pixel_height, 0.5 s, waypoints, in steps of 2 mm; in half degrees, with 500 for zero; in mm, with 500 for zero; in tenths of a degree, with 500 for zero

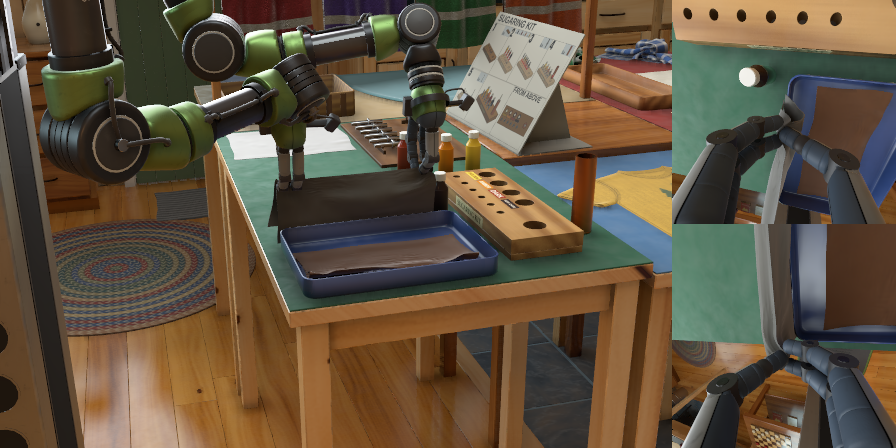R -96 465 1407, -7 95 30, 22 31 -92, 0, tips 0 -5 141, 12 8 145, -12 6 144. L 140 465 1464, -4 99 15, 23 15 -96, 0, tips 0 3 141, 12 -9 144, -12 -8 144. Base. Camera 1389, -1 36 93, 100 3 0

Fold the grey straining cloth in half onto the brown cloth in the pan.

R293183461500500500501t500518490i500482491m500485493 L430168461502500500500t500484490i500515493m500517492 B500500500
